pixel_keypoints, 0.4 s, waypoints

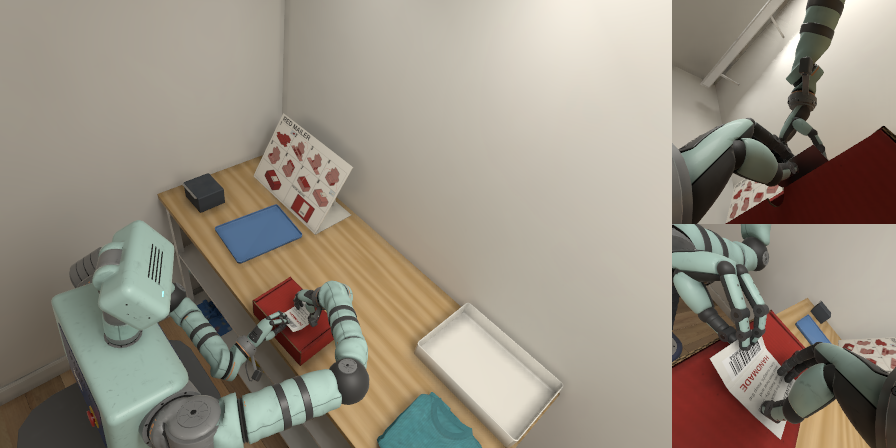R -95 266 1320, -11 70 71, -68 -57 46, 37, tips 13 14 104, 18 64 105, 3 64 105. L -148 289 1275, 69 -9 72, -26 90 36, 0, tips 13 -34 104, 17 -43 105, 3 -46 104. Base. Camera 2012, 11 -70 -70

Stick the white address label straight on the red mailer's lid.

R470596503475642501461620504t503499500i500502501m500501500 L416661498t501500500i500501500m500500501 B500500500
